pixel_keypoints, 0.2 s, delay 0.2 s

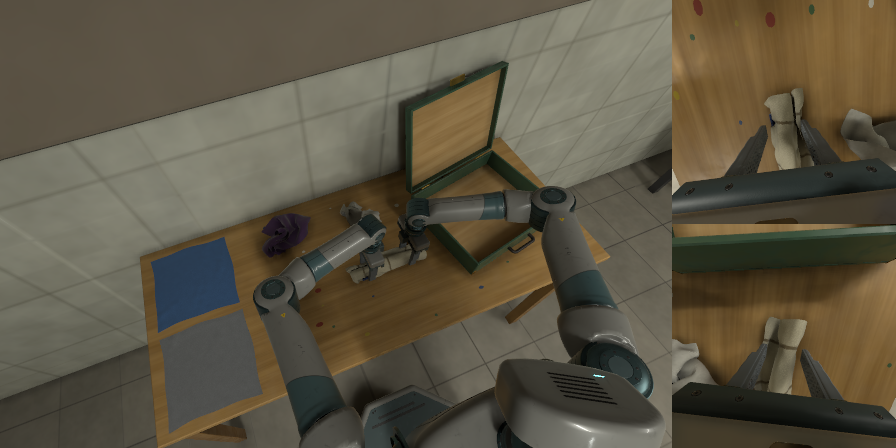R 255 105 1267, 4 54 84, 36 78 -51, 63. L 111 156 1240, 4 54 84, -36 -77 52, 62. Base. Camera 1168, -4 -54 -84

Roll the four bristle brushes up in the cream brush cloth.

R577507470566518475577551469 L533532470526541475536574469 B500500500
